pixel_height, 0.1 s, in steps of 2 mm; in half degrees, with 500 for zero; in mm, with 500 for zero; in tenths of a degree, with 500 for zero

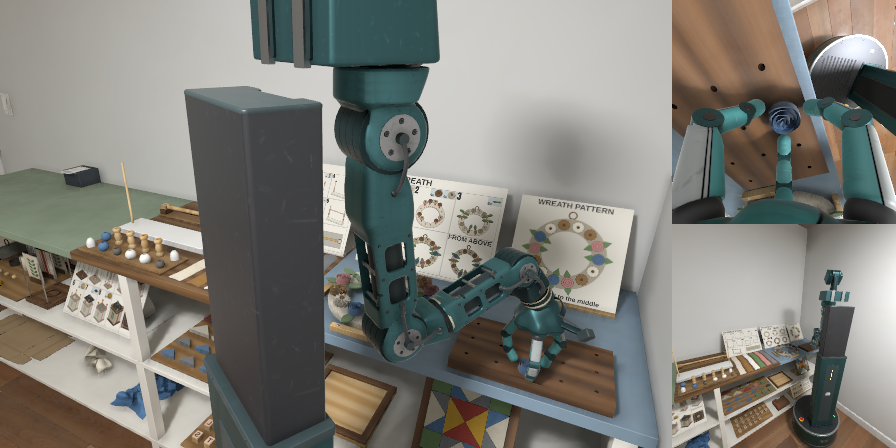R 404 628 774, 0 100 0, -98 0 -18, 52, tips 0 -34 152, 30 17 152, -30 17 152. Base. Camera 1535, 0 38 93, 100 0 0

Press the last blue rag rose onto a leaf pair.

R529363453500500500491t500502499i497498499m503498499 B500500500
